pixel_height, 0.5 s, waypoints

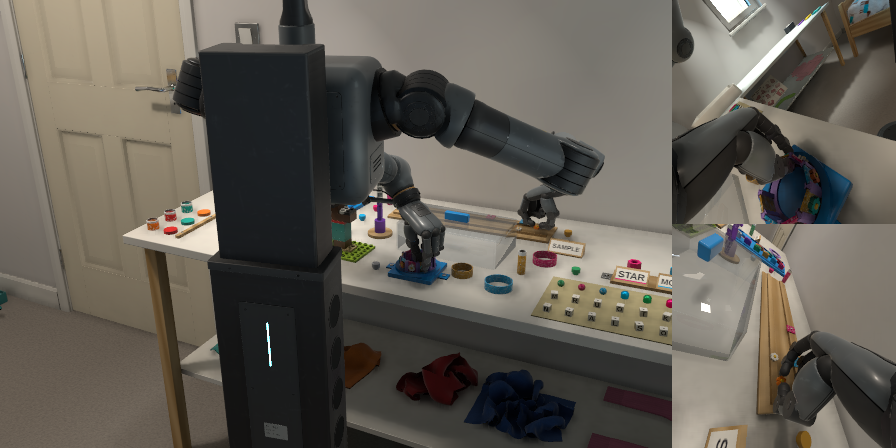R 474 698 1651, -1 100 1, -56 -1 83, 2, tips 18 31 107, 25 56 109, 6 44 72, -13 40 64. L 171 688 1440, 8 99 -10, -57 13 81, 0, tips 17 -37 123, 24 -56 125, 6 -45 63, -14 -43 56. Base. Camera 725, -1 38 93, 100 3 0

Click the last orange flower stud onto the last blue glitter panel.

R525210046500498499498t501507498i499493497m500500495r500500495 L418263038499537500500t502489497i499510496m500500500r500500500 B500500500
